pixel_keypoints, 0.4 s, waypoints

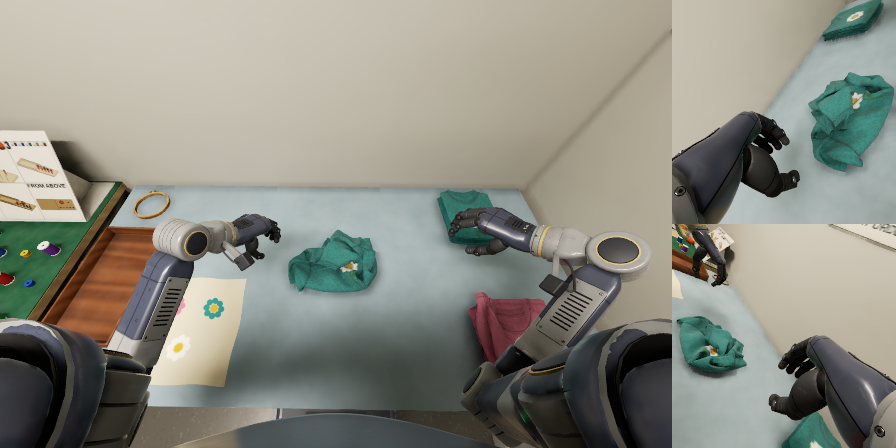R 293 38 571, -28 33 90, -61 -78 9, 39, tips 14 20 125, 21 74 126, 4 75 125, -13 75 122, -28 78 109. L -179 59 647, 8 54 84, -51 74 -43, 40, tips 15 -20 124, 21 -74 125, 4 -74 125, -13 -76 122, -28 -77 110. Base. Head 0 55. Camera 735, 0 -57 -82

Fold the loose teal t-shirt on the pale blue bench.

R611451658592504612577484623t500500500i500500500m500499501r500500500l500500500 L429495572441548553445515567t500500500i500501500m500500500r500500500l500500500 B500500500
